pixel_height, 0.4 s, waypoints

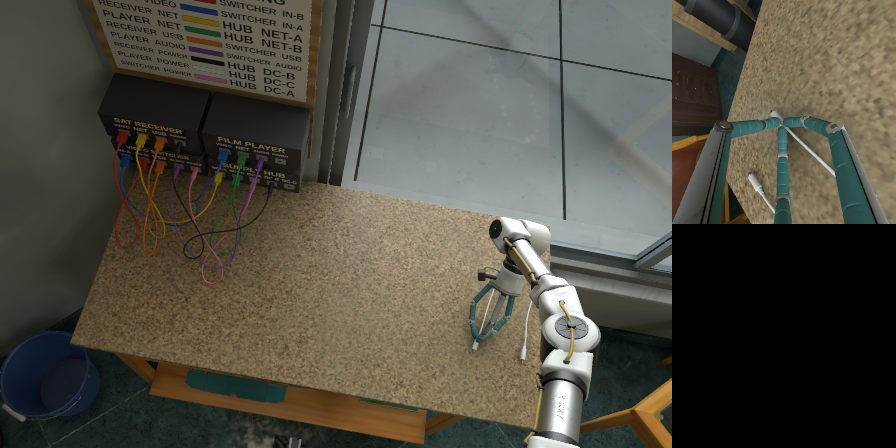R 490 1406 384, -28 71 -65, 28 71 65, 5, tips 0 -13 199, 7 1 198, -7 1 199. Base. Camera 1419, 8 89 44, 100 -8 0

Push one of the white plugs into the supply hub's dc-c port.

R481334037500500500498t500500501i487499496m512498496 B500500500
